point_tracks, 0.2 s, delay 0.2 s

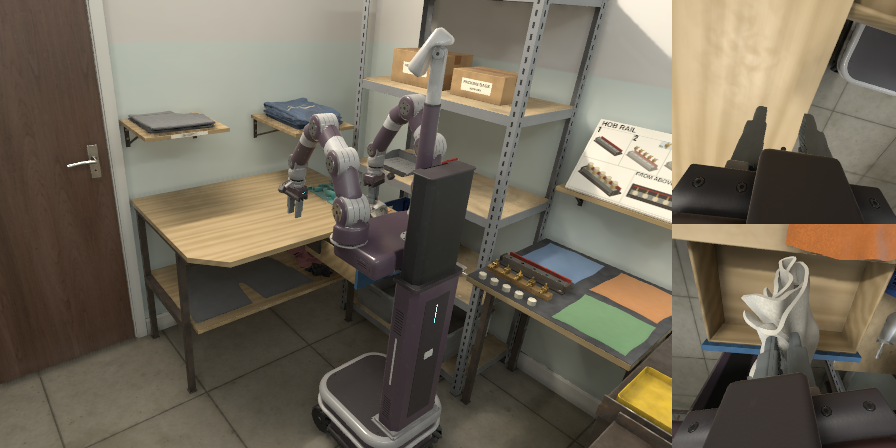R 159 -102 2083, -4 92 39, 57 -30 76, 12. L -172 -48 2000, -11 88 47, 68 41 -61, 38. Base. Camera 1744, 6 -90 -43
0: (373.9, 172.6, 2.036)
1: (369.9, 200.3, 2.071)
2: (373.8, 198.4, 2.095)
10: (295.4, 184.9, 1.944)
11: (297.8, 214.1, 1.983)
12: (289.1, 208.7, 2.018)
base: (0.000, 0.000, 0.000)

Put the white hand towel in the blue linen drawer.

0: (387.1, 177.6, 2.084)
1: (383.3, 204.4, 2.121)
2: (387.3, 203.1, 2.138)
10: (304.9, 182.7, 1.962)
11: (307.8, 211.6, 2.002)
12: (298.9, 206.9, 2.034)
